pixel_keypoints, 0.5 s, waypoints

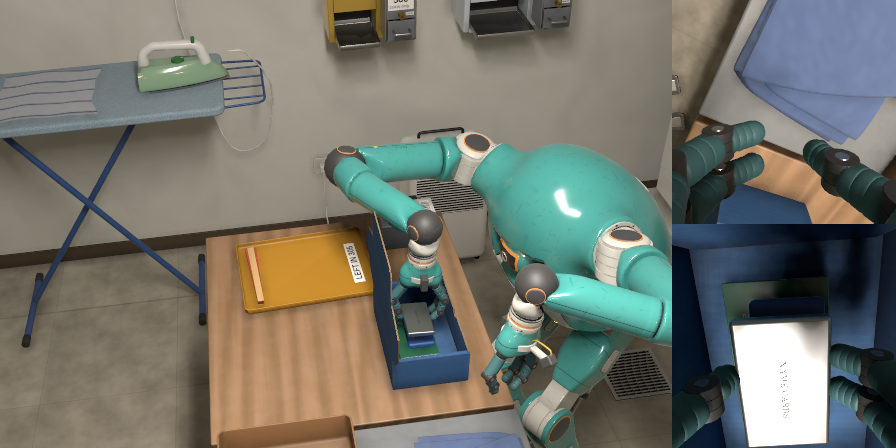R 176 192 1909, -2 79 61, 99 -6 11, 54, tips 0 -36 145, 12 35 146, -12 35 146. L 306 292 1606, -13 81 57, -82 23 -52, 24, tips 0 21 145, 12 -20 146, -12 -20 146. Base. Camera 2197, -4 -79 -61

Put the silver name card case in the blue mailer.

R583579507565642507593639507t500505500i500496500m500496500 L681663500655742499674729501t500500500i500500500m500500500 B500500500
